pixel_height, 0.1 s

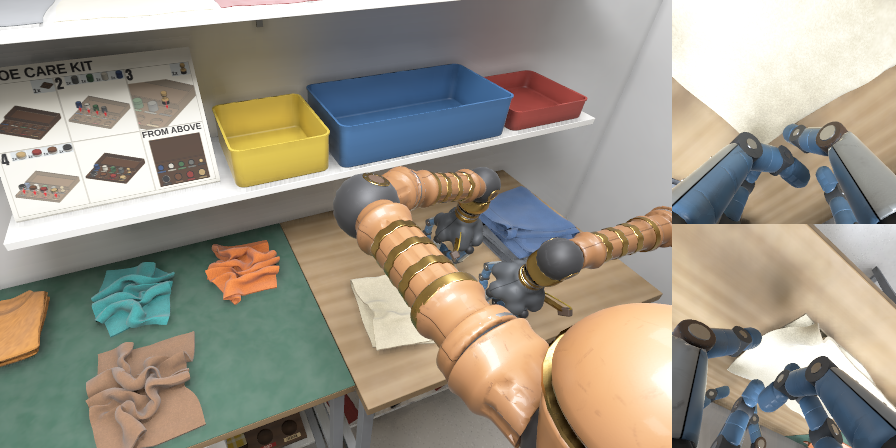R 393 837 708, -15 91 38, -97 -6 -24, 40, tips 0 -47 179, -21 0 142, 0 13 179, -48 0 179. L 302 838 870, -14 98 15, -89 -6 -45, 40, tips 0 12 179, -21 0 142, 0 -48 179, -72 0 179. Base. Camera 920, 0 64 77, 100 -1 0

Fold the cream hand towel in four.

R485306073501500501501t500500500i500500501m500500500r500500500 L447258073500515500499t500500500i500500500m500500500r500500500 B500500500
